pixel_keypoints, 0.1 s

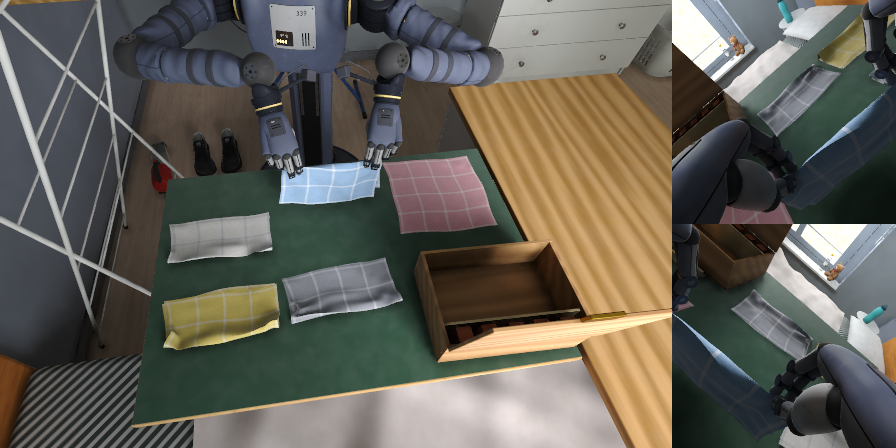R -99 -129 892, 8 56 82, 30 77 -56, 0, tips 17 45 122, 24 56 125, 5 54 124, -10 43 56, -22 42 51. L 82 -150 908, -9 58 81, 5 -81 59, 0, tips 16 -43 123, 23 -56 125, 6 -55 124, -11 -43 56, -22 -42 51. Base. Camera 799, 0 -58 -82

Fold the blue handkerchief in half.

R447357500t500513495i498490496m500495497r500500500l501500500 L542344500t500495498i499504498m500502499r500500500l500500500 B500500500
